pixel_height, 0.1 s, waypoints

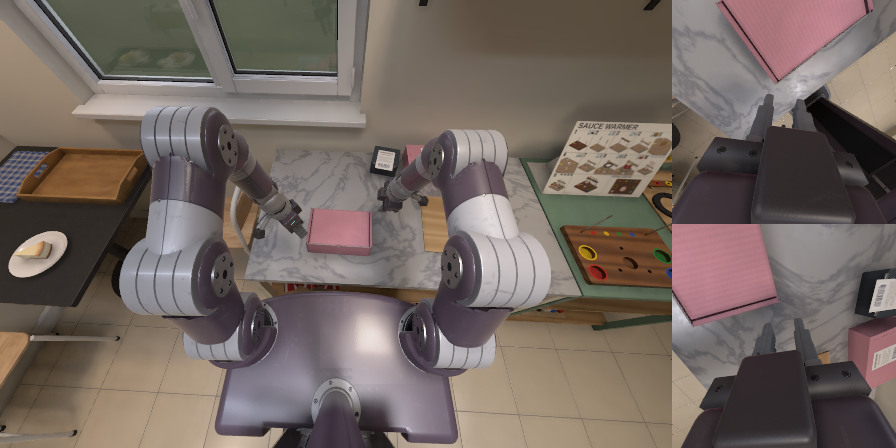R 167 702 490, -14 94 31, 11 -30 95, 30. L -118 674 370, 28 96 2, 64 -17 -75, 30. Base. Camera 865, 0 86 50, 100 0 0

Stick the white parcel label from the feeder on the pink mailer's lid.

R385174163544517479500 L298229191500500500500 B500500500
